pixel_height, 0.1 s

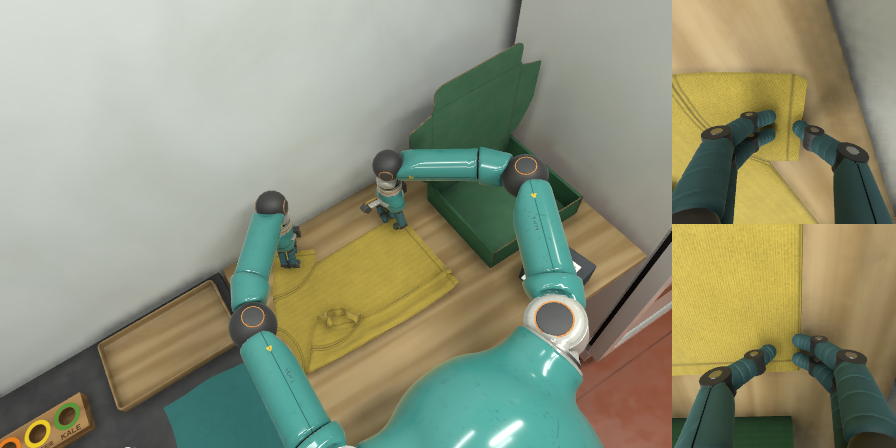R -19 1172 765, -1 100 0, -53 0 85, 17, tips 0 -17 145, 12 17 147, -12 17 147. L -286 1171 680, 0 100 1, 2 -1 100, 18, tips 0 18 145, 12 -17 146, -12 -17 146. Base. Camera 1189, -12 83 54, 99 15 0

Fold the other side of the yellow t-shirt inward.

R391221014500500500499t500501501i500498500m500499500 L293255014500500500498t500498500i500502501m500502500
